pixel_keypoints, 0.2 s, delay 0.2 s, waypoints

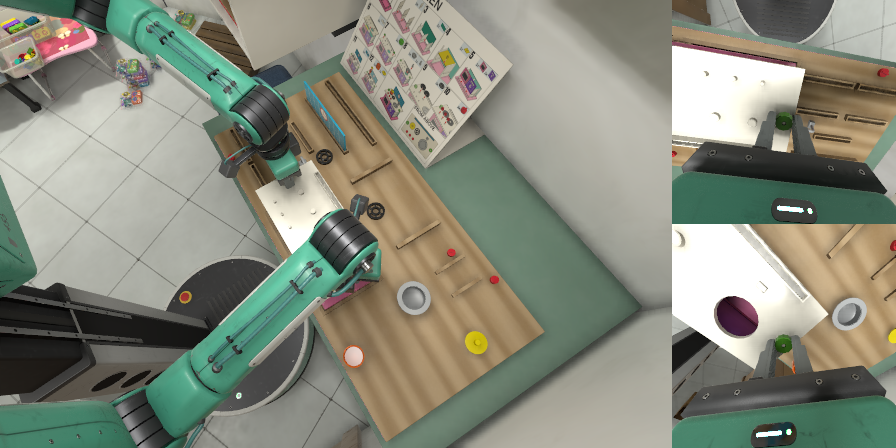R 22 100 679, 5 36 93, 100 6 -8, 22. L -108 -101 763, 6 35 94, -50 -80 33, 24. Base. Camera 1620, -6 -35 -93

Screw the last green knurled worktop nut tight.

R509551500499568505524583496 L437381500453417498445439503 B501500501
